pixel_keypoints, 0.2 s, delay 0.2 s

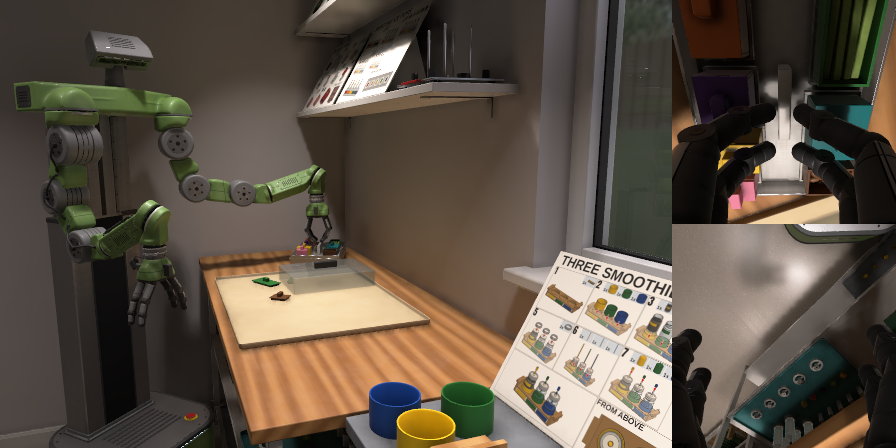R -470 234 1371, 1 99 16, 45 -15 88, 126, tips 18 -74 147, 18 74 147, -18 74 147, -18 -74 147. L -70 60 2093, 5 99 15, 99 -3 -13, 13, tips 18 15 147, 18 -15 146, -18 -14 146, -18 15 146. Base. Camera 480, -1 -99 -16

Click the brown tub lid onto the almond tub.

R320564499302642500343618500t500500500i500500500m500500500r500500500 L474478453482524451470525453t500501500i500499500m500499500r500501501 B500500500
